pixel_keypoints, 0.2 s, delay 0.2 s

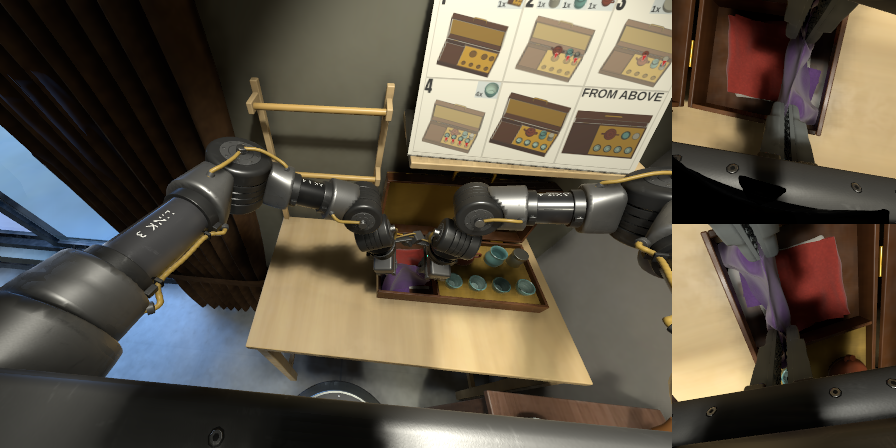R 246 121 704, -1 44 90, 11 -89 43, 8. L 162 113 711, 38 45 81, -11 89 -44, 3. Base. Head 5 52. Camera 757, 0 -62 -78

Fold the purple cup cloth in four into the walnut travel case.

R608546435590577443588565440 L549540431557574436557558444 B500500500 E500500
